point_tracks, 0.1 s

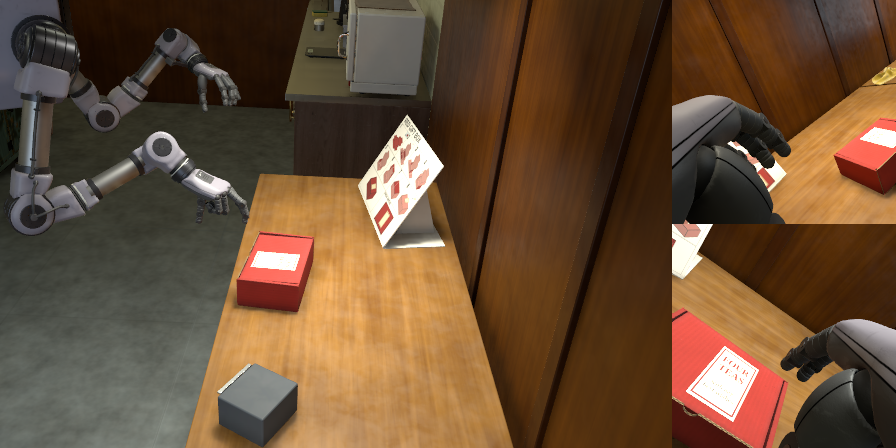R -280 -15 1584, 12 88 46, 98 -5 -17, 96, tips 15 -13 123, 26 106 124, 5 107 125, -11 40 66, -27 38 59. L -360 -357 1933, 15 99 5, -82 10 56, 78, tips 15 0 125, 25 -93 125, 5 -93 125, -15 -93 122, -38 -93 107. Base. Camera 1763, 5 -87 -49
0: (210.6, 172.4, 1.528)
1: (198.5, 218.2, 1.594)
2: (243.6, 215.8, 1.574)
3: (0.015, -0.013, 0.123)
4: (0.026, 0.106, 0.124)
5: (0.005, 0.107, 0.125)
6: (-0.011, 0.040, 0.066)
7: (-0.027, 0.038, 0.059)
10: (208.4, 63.7, 1.927)
11: (203.5, 107.0, 1.961)
12: (226.9, 100.4, 1.906)
13: (0.015, 0.000, 0.125)
14: (0.025, -0.093, 0.125)
15: (0.005, -0.093, 0.125)
16: (-0.015, -0.093, 0.122)
17: (-0.038, -0.093, 0.107)
base: (0.000, 0.000, 0.000)

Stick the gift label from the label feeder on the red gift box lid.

done
